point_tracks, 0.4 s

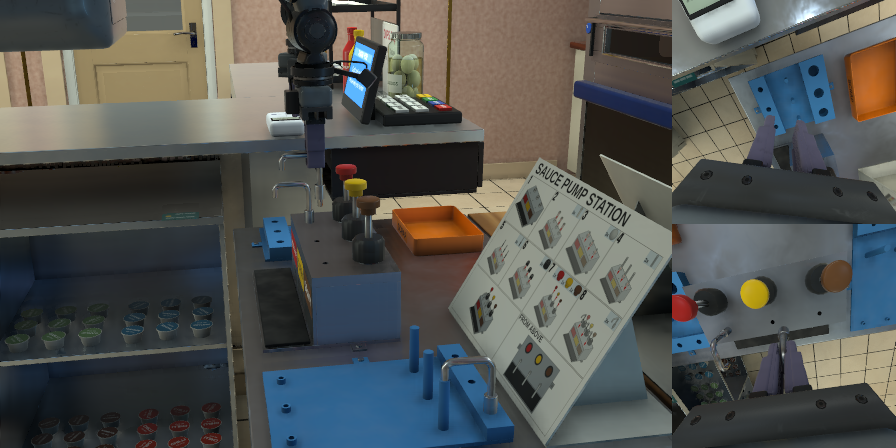R -34 -107 1295, 2 95 30, 15 30 -94, 9. L -68 -243 1688, 2 95 31, 93 10 -35, 26. Base. Camera 561, -2 -95 -31
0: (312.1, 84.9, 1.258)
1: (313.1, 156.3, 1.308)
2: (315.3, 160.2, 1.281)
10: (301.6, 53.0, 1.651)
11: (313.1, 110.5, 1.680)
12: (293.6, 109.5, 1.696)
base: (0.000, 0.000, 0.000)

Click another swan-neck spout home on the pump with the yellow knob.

0: (302.9, 118.2, 1.299)
1: (304.5, 186.3, 1.348)
2: (306.2, 190.4, 1.323)
10: (301.6, 53.0, 1.651)
11: (313.1, 110.4, 1.680)
12: (293.6, 109.4, 1.696)
